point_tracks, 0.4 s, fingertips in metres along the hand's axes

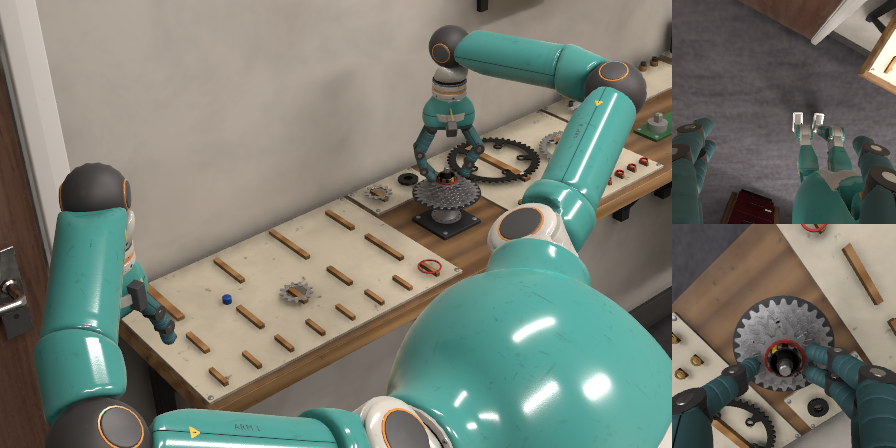R 198 -96 1940, 3 86 52, -100 4 -1, 43, tips 0 -32 146, 12 29 147, -12 28 147. L -241 169 1266, 5 84 53, 50 -48 72, 126, tips 0 75 145, 12 -74 147, -12 -74 147. Base. Camera 1913, -5 -84 -53
0: (447.7, 107.9, 1.878)
1: (463.7, 168.5, 1.940)
2: (428.5, 170.0, 1.939)
3 thumb: (0.000, -0.032, 0.146)
4 index: (0.012, 0.029, 0.147)
5 middle: (-0.012, 0.028, 0.147)
10: (111.5, 284.3, 1.202)
11: (166.0, 333.3, 1.319)
12: (86.3, 406.2, 1.214)
13 thumb: (0.000, 0.075, 0.145)
14 index: (0.012, -0.074, 0.147)
15 middle: (-0.012, -0.074, 0.147)
base: (0.000, 0.000, 0.000)

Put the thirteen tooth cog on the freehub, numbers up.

0: (446.4, 99.3, 1.867)
1: (465.1, 160.4, 1.929)
2: (424.5, 162.1, 1.928)
3 thumb: (0.000, -0.038, 0.146)
4 index: (0.012, 0.037, 0.147)
5 middle: (-0.012, 0.037, 0.147)
10: (111.5, 284.3, 1.202)
11: (165.9, 333.3, 1.319)
12: (86.2, 406.3, 1.214)
